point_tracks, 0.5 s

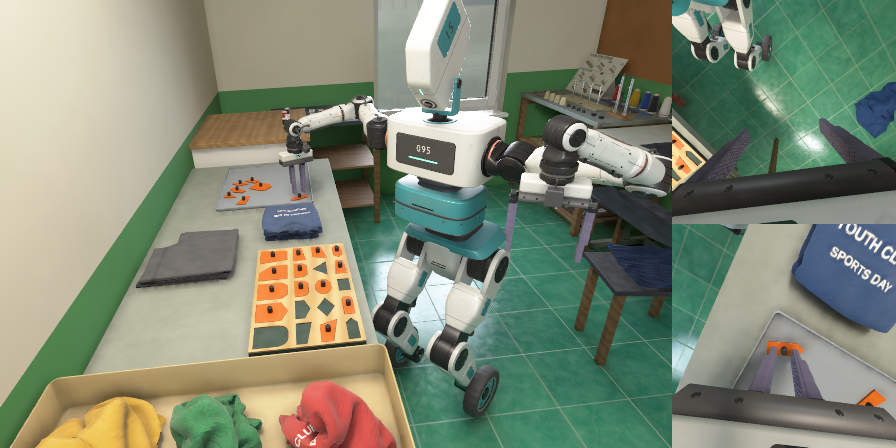R -153 -141 1826, 4 89 46, -88 25 -40, 27. L 450 56 968, 4 89 46, 92 15 -37, 128. Base. Camera 1529, -4 -89 -46
0: (295.4, 161.1, 1.771)
1: (303.0, 187.6, 1.836)
2: (292.6, 190.1, 1.817)
10: (551.1, 198.6, 0.913)
11: (579.3, 254.7, 0.940)
12: (505.3, 243.3, 0.995)
base: (0.000, 0.000, 0.000)

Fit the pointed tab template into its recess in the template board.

0: (295.6, 165.1, 1.779)
1: (303.2, 191.4, 1.843)
2: (292.9, 193.9, 1.825)
10: (551.1, 198.6, 0.913)
11: (579.3, 254.6, 0.940)
12: (505.3, 243.3, 0.995)
